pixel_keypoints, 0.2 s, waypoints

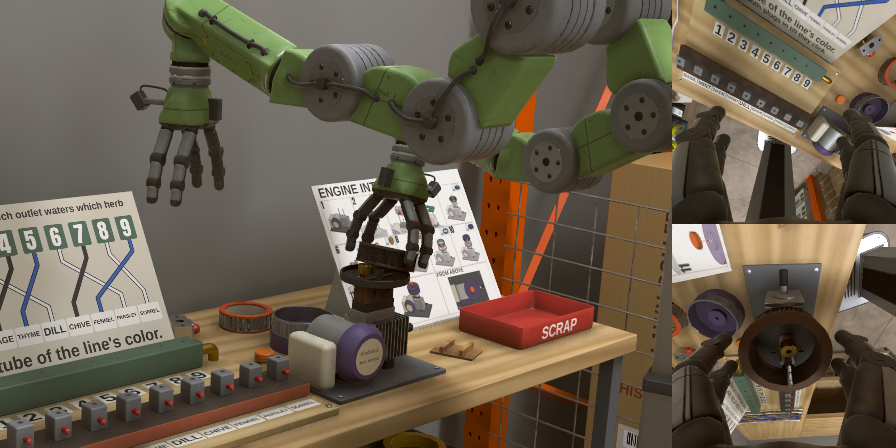R 85 46 1867, -22 97 -2, 70 15 -70, 115, tips 18 -66 147, 18 65 147, -18 66 147, -18 -66 147. L -218 -53 1639, -5 98 21, 31 -18 93, 126, tips 18 74 147, 18 -74 147, -18 -74 147, -18 74 147. Base. Camera 635, 5 -98 -21

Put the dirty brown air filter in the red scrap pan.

R566436499520529501581551499t500500500i500500500m500500500r500501500 L353323499 B500500500
